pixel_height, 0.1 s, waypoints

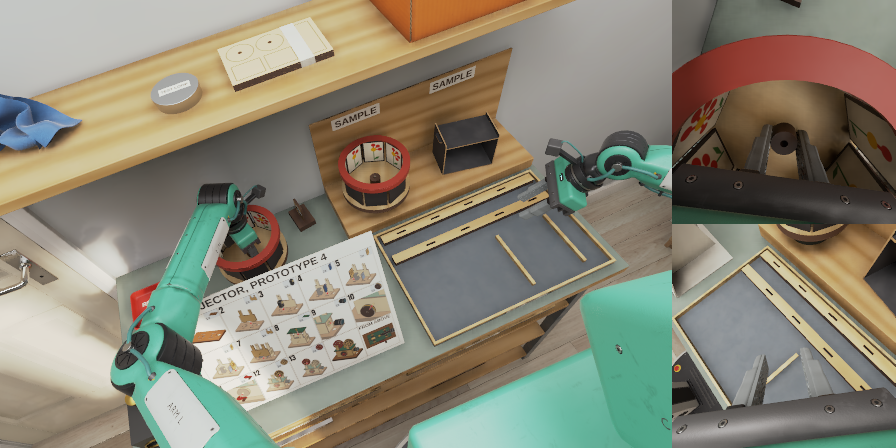R 317 784 542, -58 81 11, 17 -1 99, 38. L -329 874 530, 1 100 0, 64 -1 -77, 27. Base. Camera 958, -11 82 56, 99 13 0

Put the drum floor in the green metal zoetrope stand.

R525205174499500501500 L250250076500500500490 B500500500
